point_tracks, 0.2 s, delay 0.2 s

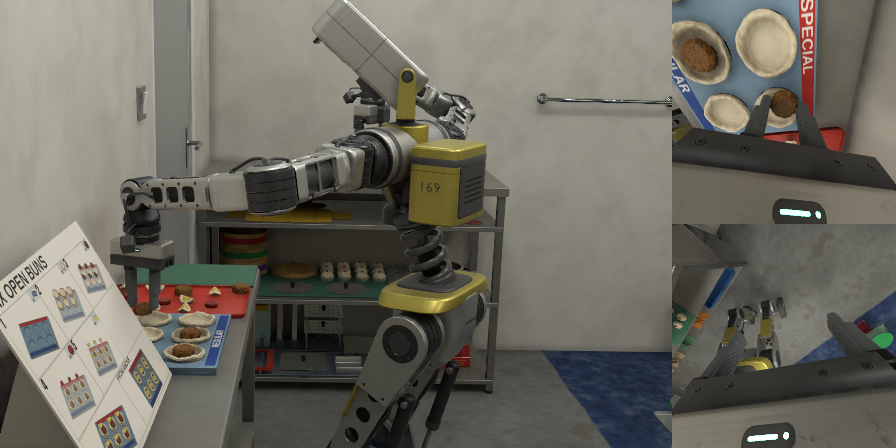R 91 -190 2280, -3 98 21, 52 -16 84, 110. L -367 148 1668, -3 98 21, -95 -10 30, 35. Camera 1429, 3 -98 -21
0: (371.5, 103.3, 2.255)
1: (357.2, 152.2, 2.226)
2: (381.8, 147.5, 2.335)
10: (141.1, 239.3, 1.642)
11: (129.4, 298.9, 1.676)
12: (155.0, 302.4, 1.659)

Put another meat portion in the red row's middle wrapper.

0: (371.4, 103.2, 2.255)
1: (357.2, 152.1, 2.226)
2: (381.8, 147.3, 2.334)
10: (140.8, 247.5, 1.579)
11: (129.8, 309.6, 1.611)
12: (154.2, 313.0, 1.596)
